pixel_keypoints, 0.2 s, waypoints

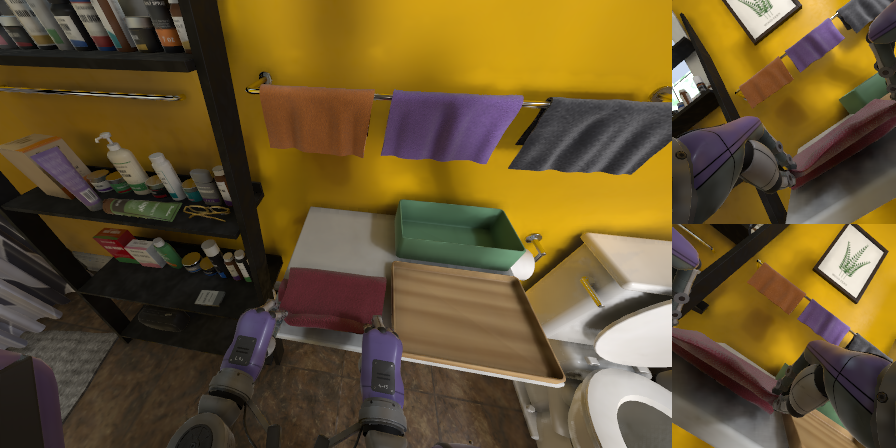R 72 217 455, 11 3 99, 11 -99 2, 1, tips 14 35 125, 24 49 125, 8 52 126, -10 44 55. L -122 196 478, 11 4 99, -11 99 -2, 0, tips 16 -35 125, 25 -50 126, 5 -51 125, -10 -43 56. Base. Head 9 45. Camera 534, 0 -71 -70

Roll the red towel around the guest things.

R538703509534658507535647507t503524491i497490496m498491495r500500500 L416670509443636507443626507t502477491i496510496m500508495r500500500 B500500499 E501500
